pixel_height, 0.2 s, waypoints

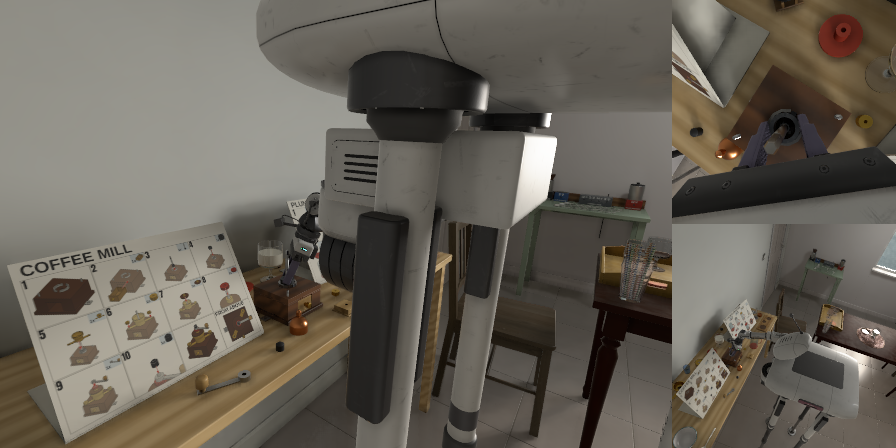R -125 392 944, -40 92 -6, -15 0 99, 39. Base. Camera 490, 1 24 97, 100 -3 0

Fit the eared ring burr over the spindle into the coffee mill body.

R287276097500500500515
